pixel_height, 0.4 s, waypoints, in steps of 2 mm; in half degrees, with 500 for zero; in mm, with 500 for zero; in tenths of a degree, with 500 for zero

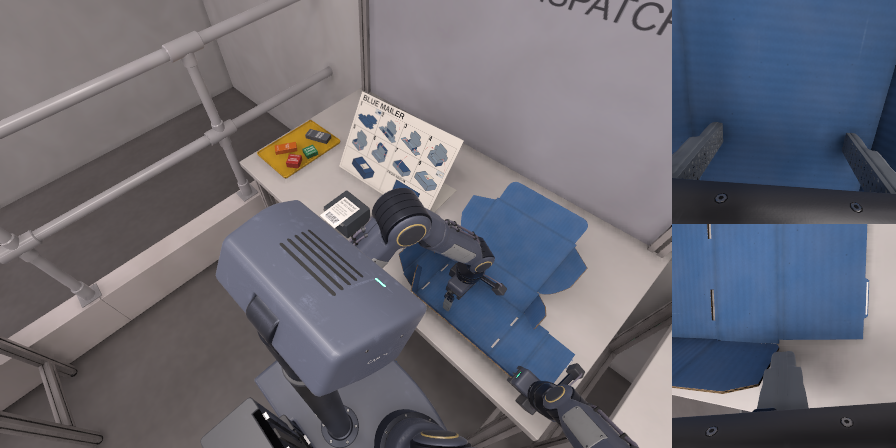R 363 1005 217, -4 91 42, 68 33 -65, 0. L 275 1017 471, 0 100 0, -75 0 -66, 110. Base. Camera 1831, -7 80 59, 100 9 0

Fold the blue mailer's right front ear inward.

R522363423500499500501 L458294403500500500501 B500500500
